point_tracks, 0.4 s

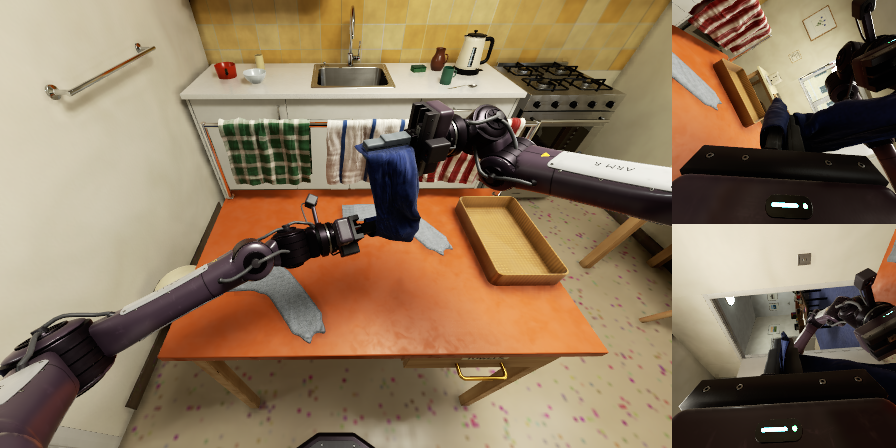R 56 -118 417, -95 22 -22, 0 69 72, 4. L 108 -1 562, 95 -23 21, 16 -23 -96, 5. Base. Head 0 46. Camera 1505, 0 -69 -72
0: (435.9, 137.3, 0.443)
1: (371.1, 141.4, 0.408)
2: (369.6, 155.2, 0.425)
10: (332.1, 235.9, 0.537)
11: (387.5, 221.3, 0.550)
12: (383.5, 223.9, 0.574)
base: (0.000, 0.000, 0.000)
head: (0.000, 0.800)

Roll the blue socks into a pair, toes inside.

0: (435.4, 139.2, 0.444)
1: (370.7, 144.7, 0.411)
2: (369.4, 155.9, 0.426)
10: (332.3, 235.1, 0.536)
11: (388.5, 222.2, 0.548)
12: (383.3, 221.5, 0.574)
base: (0.000, 0.000, -0.001)
